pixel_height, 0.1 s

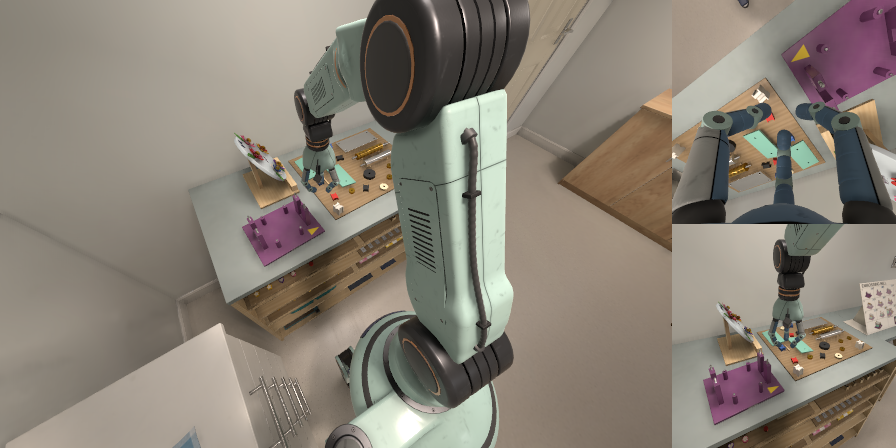R -46 508 499, 0 100 0, -87 0 49, 33, tips 0 -25 146, 21 12 147, -21 12 147. Base. Camera 690, 0 82 57, 100 0 0

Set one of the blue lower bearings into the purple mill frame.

R320184182500500500501t500500500i501501500m499501500 B506490502
